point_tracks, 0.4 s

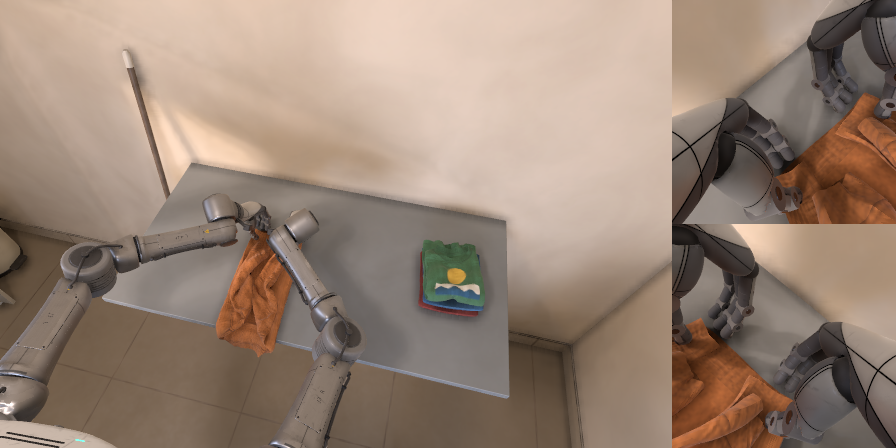R -132 44 1338, -12 62 78, -2 -78 62, 31, tips 15 27 134, 25 74 136, 6 74 135, -11 75 131. L -249 24 1354, 8 66 75, -45 69 -56, 31, tips 15 -27 134, 25 -74 136, 7 -74 136, -11 -74 131. Base. Camera 1104, 1 -62 -79
0: (296.1, 213.0, 1.245)
1: (294.1, 242.8, 1.323)
2: (294.8, 230.2, 1.354)
3: (0.015, 0.027, 0.134)
4: (0.025, 0.074, 0.136)
5: (0.006, 0.074, 0.135)
6: (-0.011, 0.075, 0.131)
10: (251.3, 205.0, 1.264)
11: (255.3, 235.6, 1.340)
12: (263.8, 224.8, 1.368)
13: (0.015, -0.027, 0.134)
14: (0.025, -0.074, 0.136)
15: (0.007, -0.074, 0.136)
16: (-0.011, -0.074, 0.131)
base: (0.000, 0.000, 0.000)

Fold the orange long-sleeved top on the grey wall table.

0: (296.0, 214.0, 1.247)
1: (294.0, 243.6, 1.325)
2: (294.7, 231.2, 1.356)
3: (0.015, 0.028, 0.134)
5: (0.006, 0.074, 0.136)
10: (251.5, 206.0, 1.268)
11: (255.5, 236.5, 1.343)
12: (264.1, 225.7, 1.372)
